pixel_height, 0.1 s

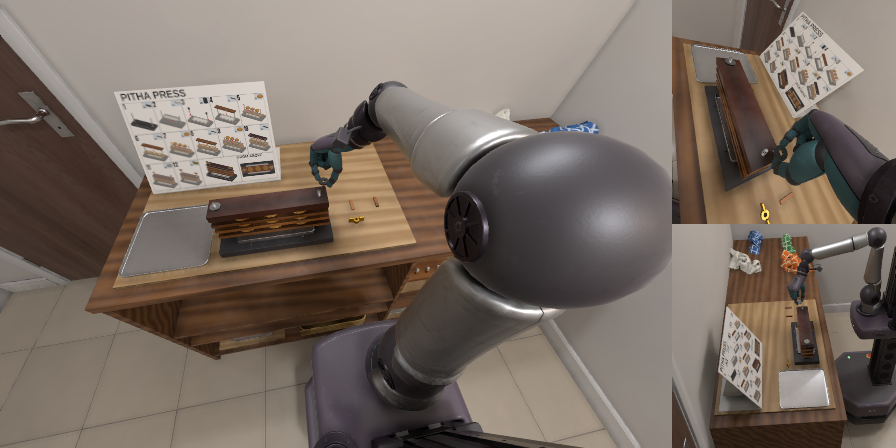R -30 412 454, -13 98 -12, -80 -3 60, 11, tips 15 28 124, 15 65 125, 7 43 69, -10 41 61, -22 40 56. Base. Camera 599, 0 79 61, 100 0 0

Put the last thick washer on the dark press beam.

R321180186500500500489t500504499i500497499m500500500r500500500l500500500 B500500500
